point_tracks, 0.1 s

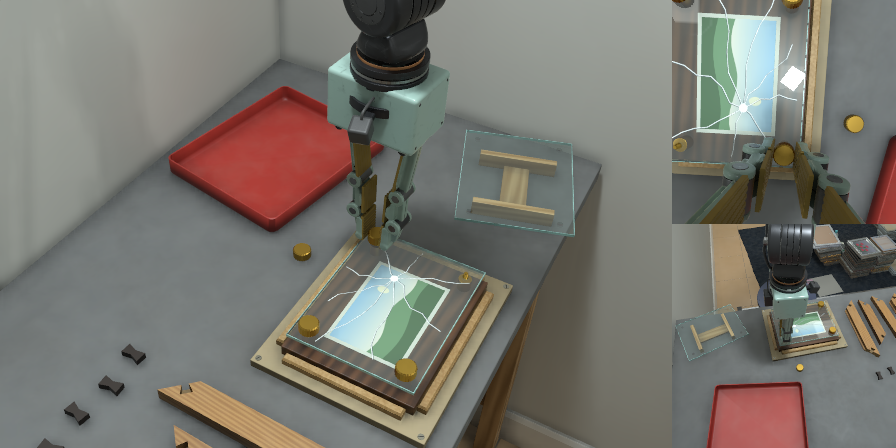R 56 1 1081, -2 74 67, -83 -39 41, 24. Camera 808, 2 -74 -68
0: (382.1, 152.1, 1.000)
1: (391.1, 230.5, 1.072)
2: (363.0, 217.6, 1.090)

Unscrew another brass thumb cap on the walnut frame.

0: (382.0, 152.2, 1.000)
1: (384.2, 225.3, 1.079)
2: (369.5, 222.7, 1.082)
